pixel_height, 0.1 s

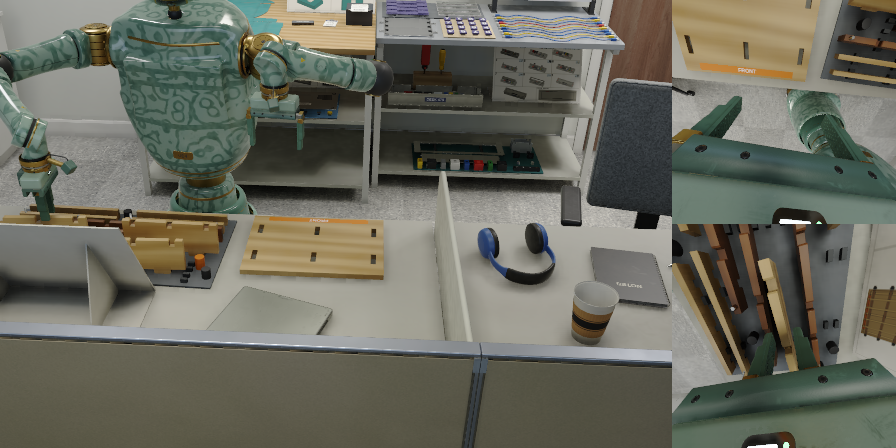R -683 896 1505, -1 100 1, 1 1 -100, 26. L -141 774 1649, 0 100 0, -98 0 18, 110. Base. Camera 1007, 1 52 85, 100 -1 0

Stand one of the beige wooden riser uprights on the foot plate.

R049221083500500500500 L275141234
